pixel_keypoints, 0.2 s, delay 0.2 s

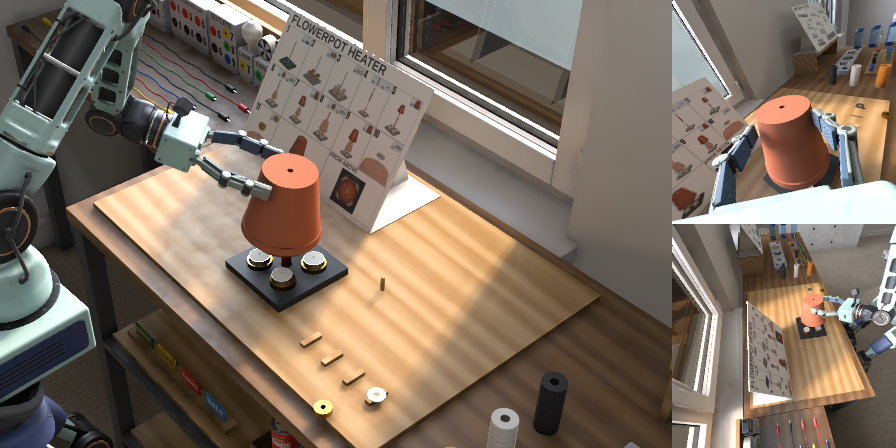R -117 -88 1699, 92 36 12, -14 61 -78, 94. Base. Camera 1217, 0 -78 -62

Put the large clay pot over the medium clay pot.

R365396507437407507425465507
